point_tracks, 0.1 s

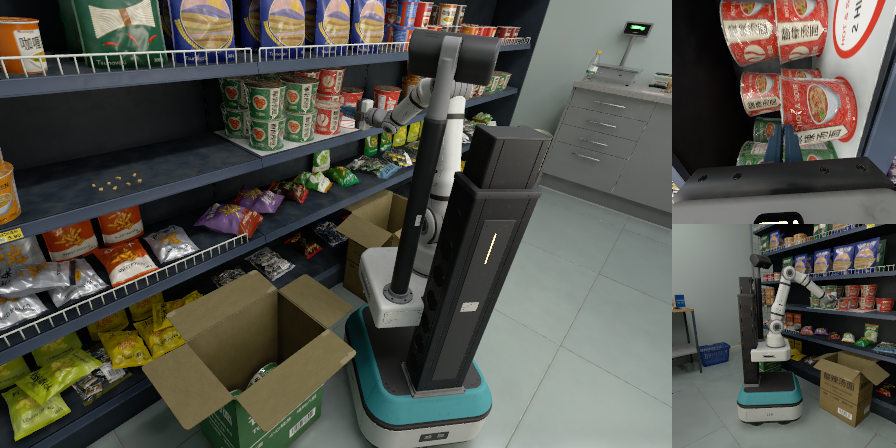R 31 -463 1508, -82 -36 45, -8 85 52, 3. Base. Camera 1330, 8 -85 -52
0: (368.1, 114.9, 1.454)
1: (342.9, 105.1, 1.502)
2: (342.3, 111.0, 1.515)
base: (0.000, 0.000, 0.000)

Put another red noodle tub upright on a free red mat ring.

0: (367.9, 115.0, 1.455)
1: (342.7, 105.7, 1.505)
2: (342.3, 110.8, 1.515)
